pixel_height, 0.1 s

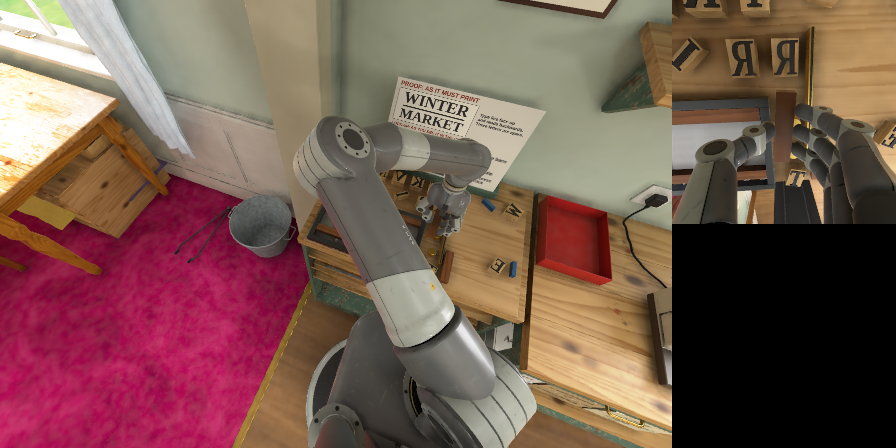R 321 790 463, 5 100 -2, 90 -5 -44, 22, tips 0 -24 175, 30 22 178, 0 22 178, -30 21 178. Base. Camera 877, 0 87 50, 100 0 0

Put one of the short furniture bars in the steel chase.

R417216087499498500485t500503499i500498499m500498499r500499500 B500500500
